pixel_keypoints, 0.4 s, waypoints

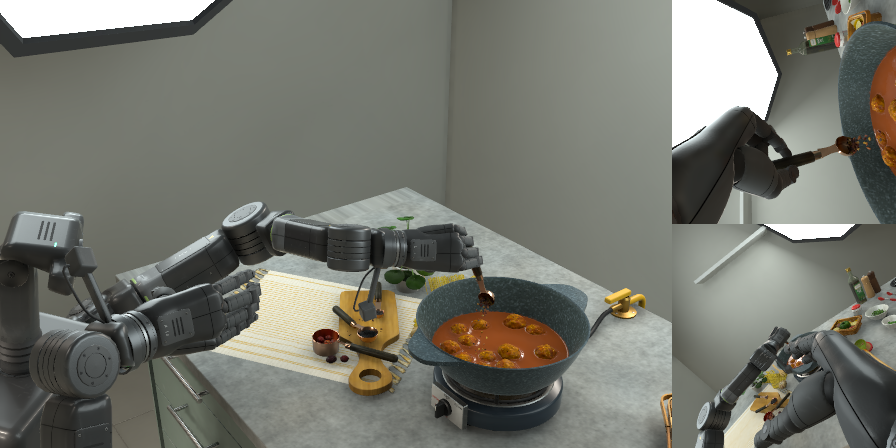R -167 79 1036, 1 -18 98, 99 -15 -4, 96, tips 15 -12 123, 21 106 124, 4 106 125, -13 107 122, -28 104 102. L 226 59 1382, 65 3 76, -76 0 65, 3, tips 16 -34 124, 16 -58 125, 7 -45 62, -10 -43 56, -22 -42 51. Camera 949, -3 -90 -44

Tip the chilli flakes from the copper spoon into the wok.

R349633500323602500412582500 L583590498626562490634566491t502483494i503516493r500500500l500500500
